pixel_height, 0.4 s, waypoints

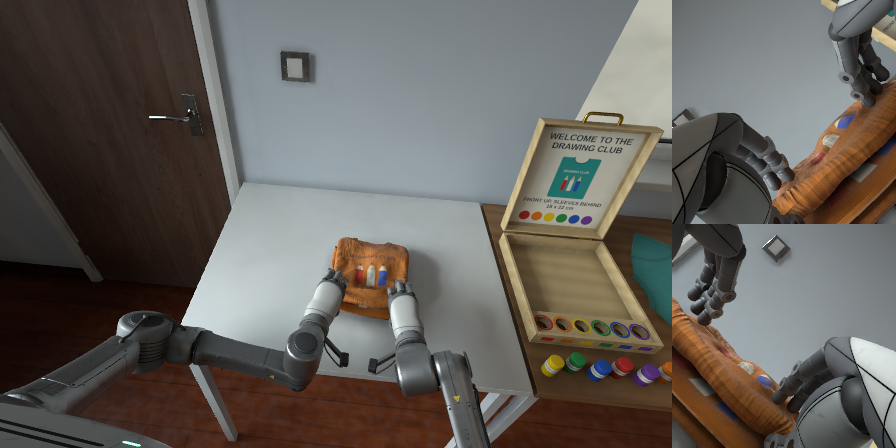R 182 804 541, 10 73 67, -9 -67 74, 32, tips 16 36 133, 26 83 138, 5 85 139, -12 84 134. L 32 800 567, 11 73 68, -31 67 -67, 35, tips 15 -31 134, 24 -81 137, 7 -82 137, -12 -87 134. Base. Camera 863, 3 70 72, 100 -4 0

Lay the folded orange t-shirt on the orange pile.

R394306058490500501570t491444494i499517497m501514496r501516497 L335295063491500502565t493549494i501481497m500483498r500487498 B500500500
